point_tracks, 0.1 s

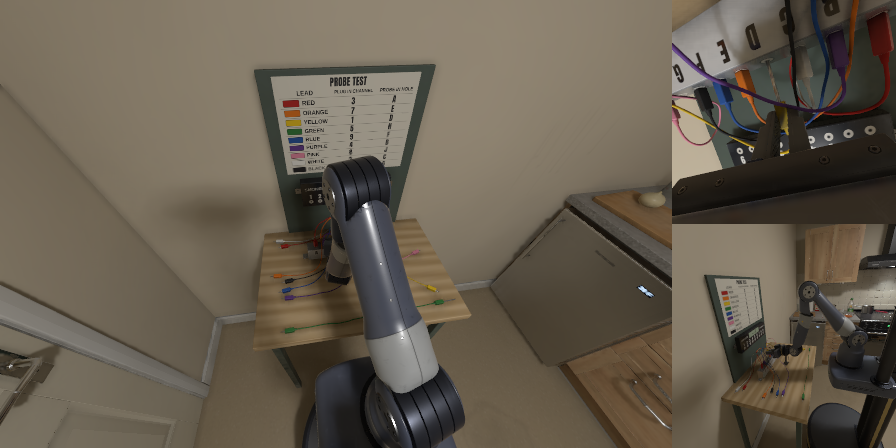R 21 35 845, 6 -46 89, -100 -5 4, 12. Base. Head -8 45. Camera 1609, 0 -71 -71
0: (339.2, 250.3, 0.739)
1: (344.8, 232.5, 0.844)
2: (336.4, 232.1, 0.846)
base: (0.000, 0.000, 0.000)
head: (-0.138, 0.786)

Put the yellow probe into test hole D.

0: (339.1, 253.1, 0.748)
1: (343.2, 235.1, 0.854)
2: (337.9, 234.8, 0.855)
head: (-0.137, 0.787)
